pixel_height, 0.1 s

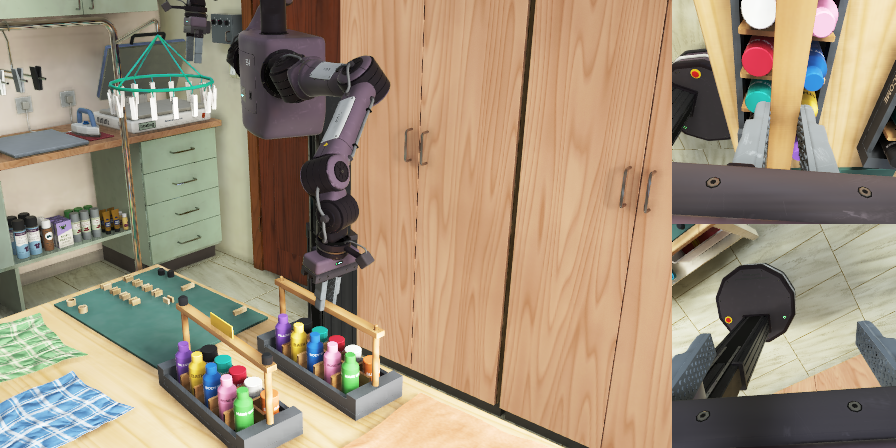R -436 261 2199, -9 99 -10, -39 6 92, 110. L -24 650 1312, -12 98 13, -76 0 -65, 20. Base. Camera 827, 0 34 94, 100 0 0

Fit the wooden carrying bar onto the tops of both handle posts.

R193057566 L325301176500500500517 B500500500
